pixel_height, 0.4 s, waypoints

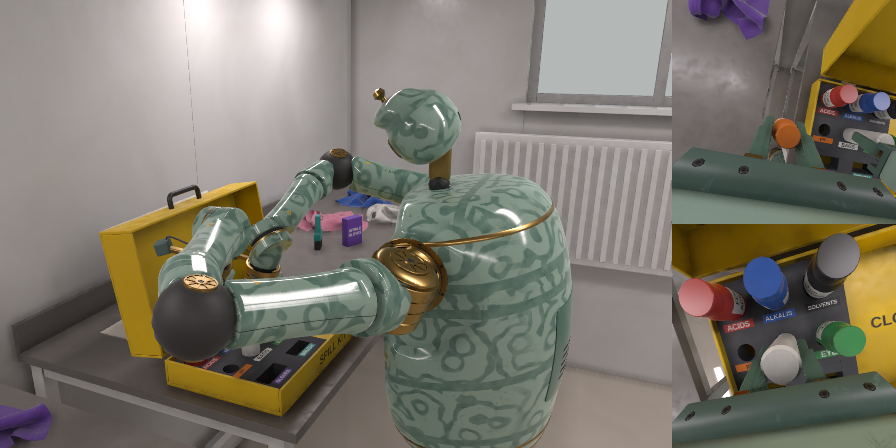R -183 562 1094, -24 97 10, 43 1 90, 37. L -261 470 911, -38 91 18, 42 0 91, 29. Base. Camera 667, 0 30 96, 100 1 0

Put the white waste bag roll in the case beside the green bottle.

R249330095501501501488 L186328196500500500489 B500500500
